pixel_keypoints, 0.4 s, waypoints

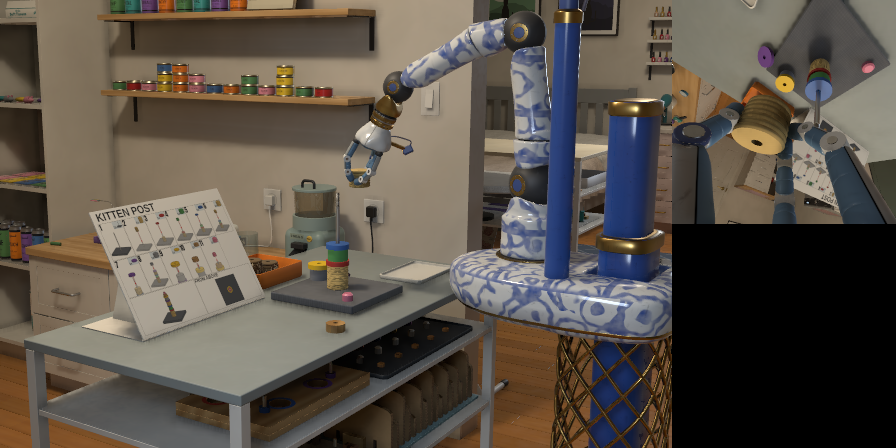R 50 -116 2324, -39 85 36, -42 18 -89, 36, tips 0 -56 150, 9 6 147, -9 6 147. Base. Camera 620, 0 -98 -19

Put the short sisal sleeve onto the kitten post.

R520362472502426468497430472t500507500i498495498m502495498 B500500500
